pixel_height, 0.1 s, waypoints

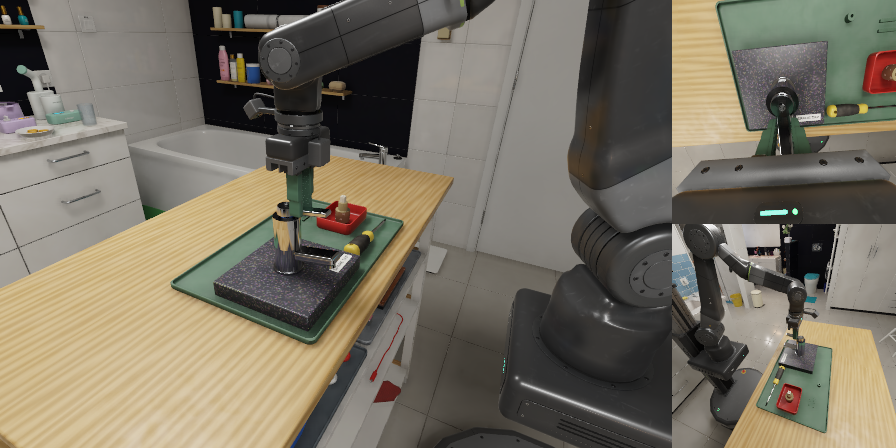R -51 256 546, 0 100 0, 45 0 89, 19. Base. Camera 419, 1 47 88, 100 -3 0

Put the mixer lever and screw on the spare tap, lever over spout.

R300207159500500500520 B500500500
